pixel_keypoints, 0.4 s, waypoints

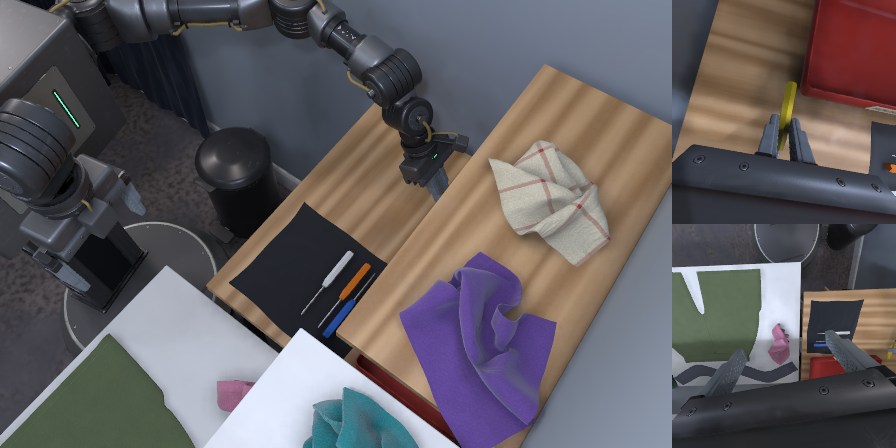R -296 25 714, 3 47 88, 45 -80 40, 110. L 219 -64 1142, 42 67 61, -62 70 -35, 15. Base. Camera 1842, -3 -47 -88

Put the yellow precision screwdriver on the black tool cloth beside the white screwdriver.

R230456500241589500302467500 L564408480567488478580481472 B500500500
